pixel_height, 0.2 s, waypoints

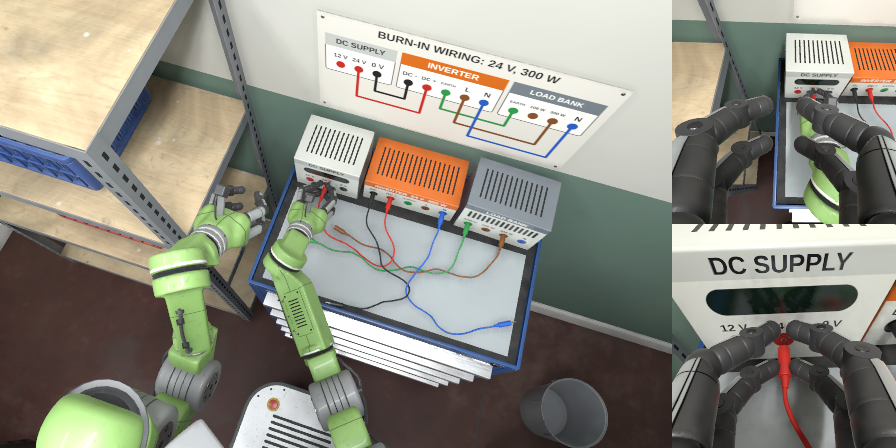R -25 1081 507, 31 42 85, 94 0 -34, 3, tips 18 -10 146, 18 10 146, -18 11 147, -18 -11 147. L -163 827 364, 24 64 73, 95 0 -31, 18, tips 18 17 146, 18 -17 146, -18 -17 146, -18 17 146. Base. Camera 1141, 1 93 36, 100 -1 0

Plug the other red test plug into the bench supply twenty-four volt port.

R322188061508500497501t500500500m500483493r500517492 L246201315500500500499t500500500i500499500m500500500r500500500 B500500500
